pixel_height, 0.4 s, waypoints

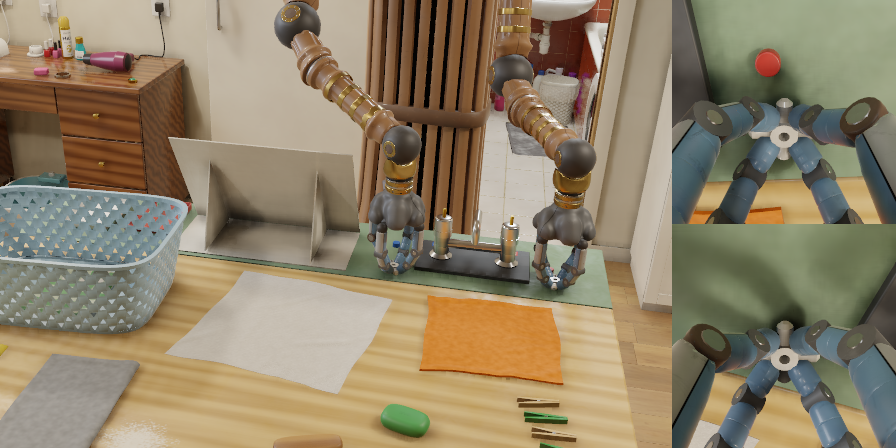R 151 877 1592, 0 100 0, 80 0 -59, 19, tips 0 -19 180, 19 0 180, -1 20 181, -20 0 179. L 504 878 1540, 0 100 0, 86 0 50, 19, tips 0 19 179, 18 0 180, 0 -20 180, -20 0 180. Base. Camera 899, 1 44 90, 100 -2 0

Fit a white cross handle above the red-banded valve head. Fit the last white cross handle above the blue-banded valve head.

R393255039500500500483t500516492i479500489m500478488r519500490 L555270038500500500482t500482490i475500485m500525485r522500486 B500500500
